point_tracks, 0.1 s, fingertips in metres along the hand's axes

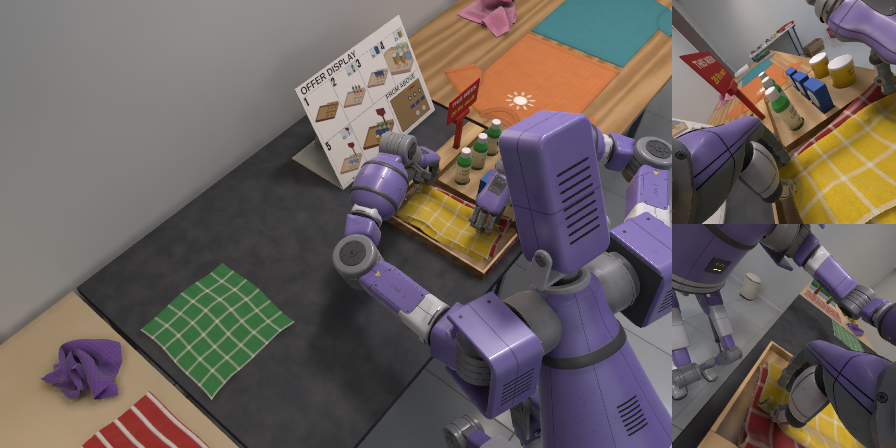R 377 1 1543, 3 64 77, -66 59 -46, 28, tips 15 25 125, 21 68 125, 4 68 126, -12 69 122. L 225 -102 1624, 3 64 77, -66 59 -47, 25, tips 15 -27 124, 21 -67 125, 4 -67 125, -12 -67 121. Base. Camera 1256, -3 -64 -77
0: (498.7, 190.1, 1.451)
1: (495.9, 217.7, 1.555)
2: (485.1, 229.5, 1.532)
3 thumb: (0.015, 0.025, 0.125)
4 index: (0.021, 0.068, 0.125)
5 middle: (0.004, 0.068, 0.126)
6 ring: (-0.012, 0.069, 0.122)
10: (427.1, 149.0, 1.532)
11: (418.0, 188.1, 1.614)
12: (428.4, 178.4, 1.634)
13 thumb: (0.015, -0.027, 0.124)
14 index: (0.021, -0.067, 0.125)
15 middle: (0.004, -0.067, 0.125)
16 ring: (-0.012, -0.067, 0.121)
base: (0.000, 0.000, 0.000)

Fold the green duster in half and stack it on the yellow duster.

0: (499.3, 188.9, 1.449)
1: (496.5, 216.5, 1.552)
2: (485.6, 228.3, 1.530)
5 middle: (0.004, 0.068, 0.125)
6 ring: (-0.013, 0.069, 0.122)
10: (427.5, 147.6, 1.530)
11: (418.4, 186.9, 1.612)
12: (428.8, 177.1, 1.633)
15 middle: (0.004, -0.067, 0.126)
